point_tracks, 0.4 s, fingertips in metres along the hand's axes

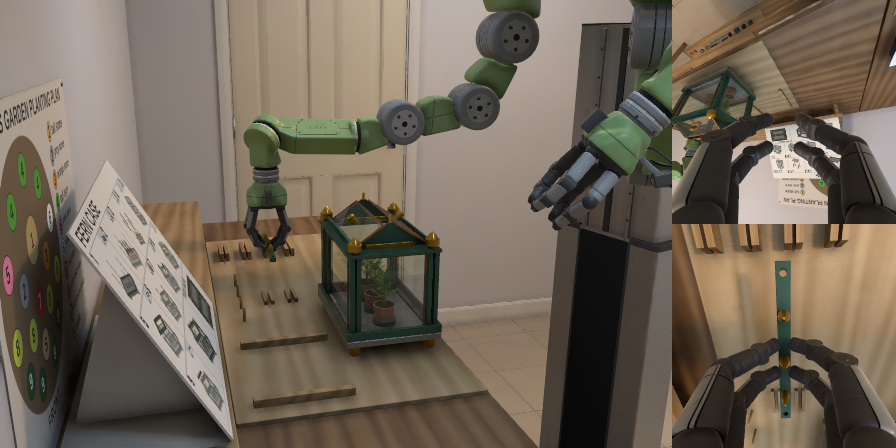R -159 46 1536, 0 96 27, 98 -6 21, 7, tips 18 -11 145, 18 12 146, -18 12 145, -18 -11 145. L 287 -22 889, -63 71 32, -19 26 -95, 24, tips 19 20 146, 18 -20 146, -18 -20 147, -18 20 146. Base. Camera 550, -1 -96 -27
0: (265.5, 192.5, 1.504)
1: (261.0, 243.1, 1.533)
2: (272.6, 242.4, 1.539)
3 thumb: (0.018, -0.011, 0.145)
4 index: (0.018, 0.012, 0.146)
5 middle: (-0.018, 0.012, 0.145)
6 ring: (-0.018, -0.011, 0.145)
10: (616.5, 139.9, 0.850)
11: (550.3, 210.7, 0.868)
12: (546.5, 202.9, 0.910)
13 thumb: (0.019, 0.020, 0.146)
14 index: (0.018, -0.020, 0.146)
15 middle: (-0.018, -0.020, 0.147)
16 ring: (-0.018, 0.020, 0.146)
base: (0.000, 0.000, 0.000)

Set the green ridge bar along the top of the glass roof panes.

0: (278.4, 158.2, 1.436)
1: (275.6, 211.8, 1.467)
2: (284.6, 211.3, 1.471)
3 thumb: (0.018, 0.018, 0.127)
4 index: (0.018, -0.028, 0.117)
5 middle: (-0.018, -0.028, 0.117)
6 ring: (-0.018, 0.028, 0.118)
10: (617.2, 140.3, 0.850)
11: (550.9, 211.2, 0.868)
12: (547.1, 203.3, 0.909)
13 thumb: (0.019, 0.019, 0.146)
16 ring: (-0.018, 0.019, 0.146)
